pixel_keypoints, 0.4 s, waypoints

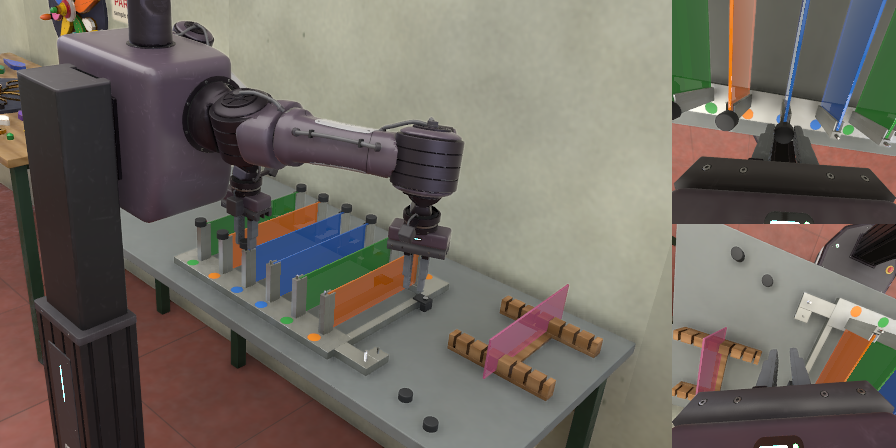R 151 113 1413, -5 90 44, -95 -19 27, 16. L -201 37 1629, -6 90 43, 78 31 -55, 26. Base. Camera 891, 6 -90 -44

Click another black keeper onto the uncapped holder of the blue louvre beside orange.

R583503500 L410454502413528506406524497 B500500500
